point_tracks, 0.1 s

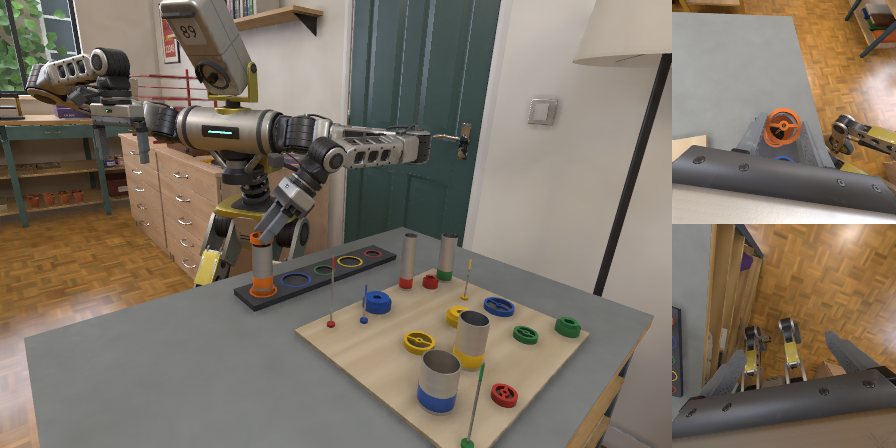R -513 -164 920, -4 95 32, -95 -13 27, 110. L -150 19 786, -64 77 3, -35 -32 88, 46. Base. Camera 427, 4 -95 -32
0: (115.7, 103.5, 0.881)
1: (145.2, 157.6, 0.902)
2: (102.0, 153.3, 0.937)
10: (299.0, 187.1, 0.783)
11: (259.6, 226.6, 0.816)
12: (265.3, 237.7, 0.757)
base: (0.000, 0.000, 0.000)

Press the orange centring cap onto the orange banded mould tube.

10: (299.0, 191.3, 0.786)
11: (260.1, 231.4, 0.814)
12: (265.0, 240.9, 0.764)
